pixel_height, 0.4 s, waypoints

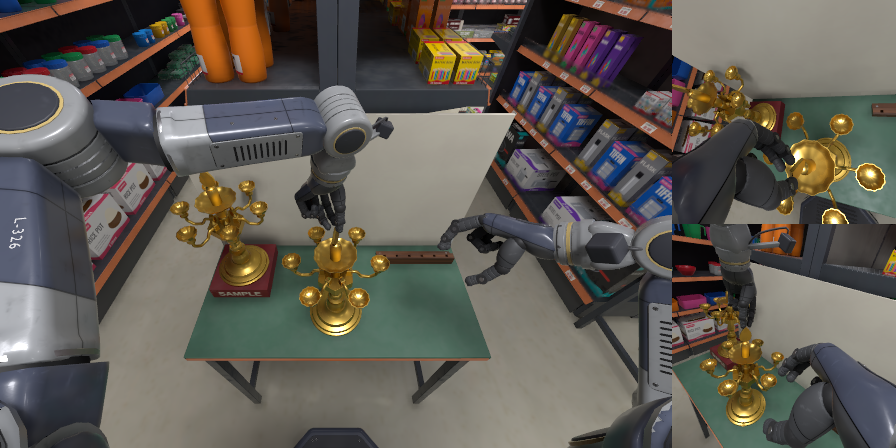R 213 383 269, -53 85 -6, -40 -18 90, 56, tips 15 12 124, 24 82 125, 7 83 126, -10 41 66, -21 39 60. L -4 399 372, 22 94 -26, 59 -34 -73, 13, tips 15 -33 124, 24 -61 125, 6 -61 126, -10 -40 66, -22 -39 60. Base. Head 0 47. Camera 791, 0 73 68, 100 0 0

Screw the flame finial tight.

R459260408500500500501i500500500r500500499l500500500 L333233362500445500499t500500501i500501500m500500500r500500500l500500500
